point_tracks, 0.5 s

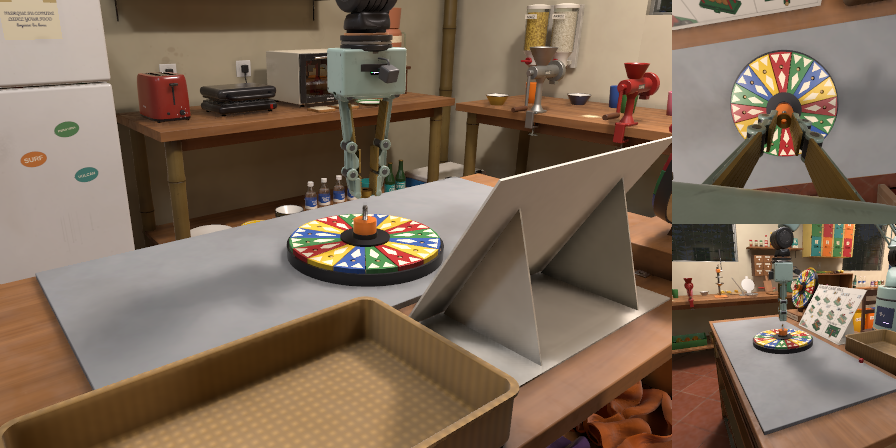R 55 -77 1031, 1 94 34, -94 13 -32, 27. Base. Camera 431, -1 -94 -34
0: (364.8, 117.1, 0.991)
1: (375.9, 180.5, 1.039)
2: (352.8, 183.1, 1.024)
base: (0.000, 0.000, 0.000)

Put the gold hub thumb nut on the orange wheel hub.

0: (365.2, 120.6, 0.991)
1: (373.0, 184.0, 1.038)
2: (355.9, 186.0, 1.027)
